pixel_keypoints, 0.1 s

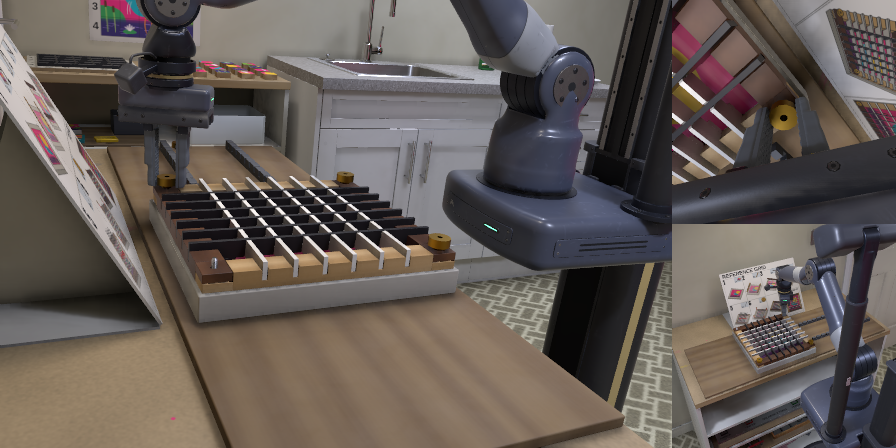R -222 -62 853, -9 94 34, -100 -8 -6, 25. Base. Camera 329, 9 -94 -34

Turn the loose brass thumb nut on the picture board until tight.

R332291499337430493325426505 B500500500
